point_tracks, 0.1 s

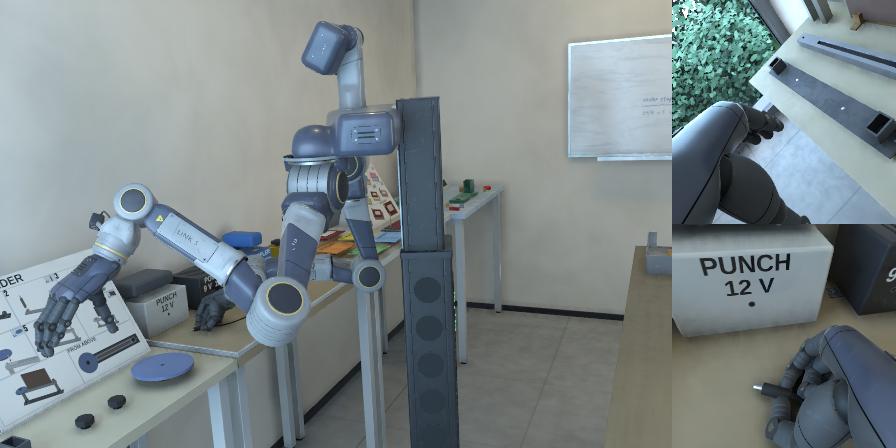R -371 292 1765, -39 91 -12, -55 -13 82, 2, tips 18 34 106, 19 57 108, 7 43 74, -10 40 66, -21 39 60. L -427 187 1075, 0 98 22, 70 -16 69, 96, tips 15 12 123, 21 -106 124, 4 -106 125, -13 -107 122, -28 -104 102. Base. Camera 610, -7 -98 -20
0: (217.6, 289.4, 1.780)
1: (200.8, 331.0, 1.756)
2: (197.7, 328.9, 1.774)
3: (0.018, 0.034, 0.106)
4: (0.019, 0.057, 0.108)
5: (0.007, 0.043, 0.074)
6: (-0.010, 0.040, 0.066)
7: (-0.021, 0.039, 0.060)
10: (71.6, 265.7, 1.050)
11: (111.1, 325.9, 1.116)
12: (42.7, 345.1, 1.035)
13: (0.015, 0.012, 0.123)
14: (0.021, -0.106, 0.124)
15: (0.004, -0.106, 0.125)
16: (-0.013, -0.107, 0.122)
17: (-0.028, -0.104, 0.102)
base: (0.000, 0.000, 0.000)

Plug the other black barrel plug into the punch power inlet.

0: (217.8, 290.1, 1.780)
1: (201.0, 331.6, 1.757)
2: (198.2, 329.7, 1.774)
3: (0.018, 0.037, 0.104)
4: (0.019, 0.054, 0.106)
5: (0.007, 0.043, 0.071)
6: (-0.010, 0.040, 0.063)
7: (-0.020, 0.039, 0.058)
10: (71.6, 265.7, 1.050)
11: (111.1, 325.9, 1.115)
12: (42.6, 345.0, 1.035)
base: (0.000, 0.000, 0.001)
